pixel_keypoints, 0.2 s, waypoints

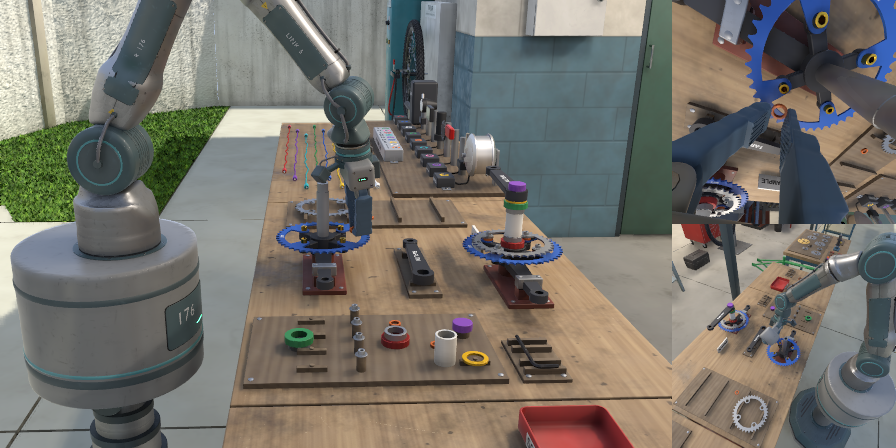R 44 3 1352, 8 87 48, -23 -45 86, 18. Base. Camera 513, 0 -95 -32

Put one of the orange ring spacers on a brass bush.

R511419498518510501514498497 B500500500
